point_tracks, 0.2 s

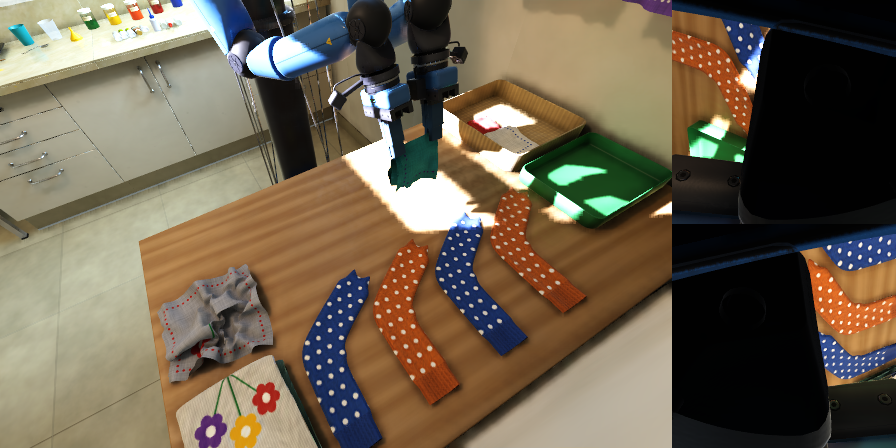R 121 -150 635, 30 80 52, 41 39 -82, 2. L 203 -189 658, 20 85 49, -42 -38 83, 2. Base. Camera 601, -8 -63 -77
0: (381.8, 87.7, 0.572)
1: (392.1, 147.4, 0.644)
2: (398.3, 149.5, 0.626)
10: (429.6, 70.0, 0.599)
11: (429.0, 131.7, 0.667)
12: (436.1, 133.2, 0.649)
base: (0.000, 0.000, 0.000)

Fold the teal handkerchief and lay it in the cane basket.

0: (382.4, 86.8, 0.573)
1: (392.9, 146.8, 0.644)
2: (398.6, 148.7, 0.627)
10: (430.1, 69.4, 0.599)
11: (429.8, 131.2, 0.667)
12: (436.3, 132.6, 0.650)
base: (-0.003, 0.049, 0.000)
